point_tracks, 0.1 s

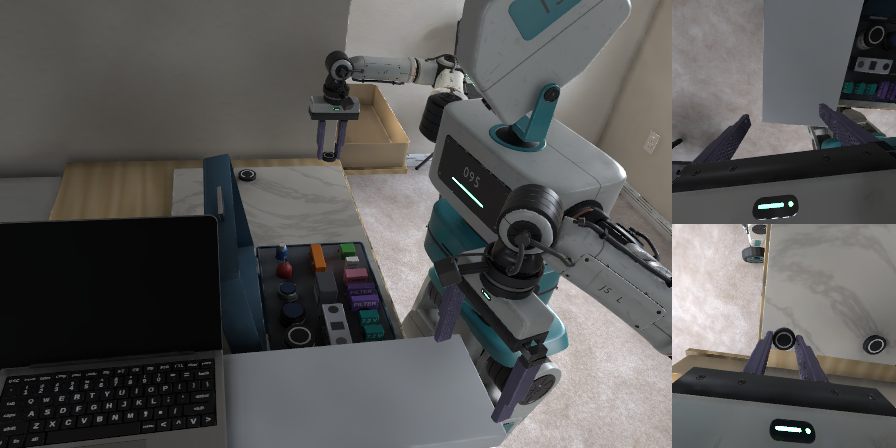R -20 -197 1578, -10 79 61, -97 4 -22, 41. L 184 199 764, -10 79 61, -40 -59 70, 128. Base. Camera 1749, 10 -79 -61
0: (332.4, 114.4, 1.505)
1: (338.6, 152.9, 1.585)
2: (317.3, 153.1, 1.571)
10: (494.4, 307.5, 0.692)
11: (441.3, 329.8, 0.816)
12: (503.9, 414.1, 0.712)
base: (0.000, 0.000, 0.000)

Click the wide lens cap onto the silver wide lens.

0: (330.2, 112.9, 1.454)
1: (335.3, 152.8, 1.532)
2: (316.9, 153.2, 1.521)
10: (494.3, 307.9, 0.692)
11: (441.2, 330.1, 0.816)
12: (503.8, 414.4, 0.713)
